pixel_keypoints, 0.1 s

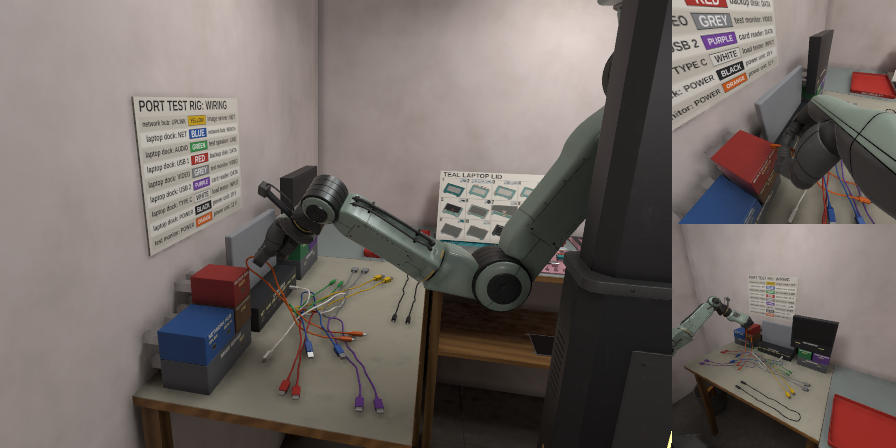R -171 82 954, -62 75 24, 5 -27 96, 0, tips 23 47 129, 25 62 131, 8 54 76, -14 52 67. Base. Camera 545, 1 -96 -27

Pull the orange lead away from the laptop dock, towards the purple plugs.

R452480496417542496419538496t501506497i502494496m500500500r500499500 B500500500
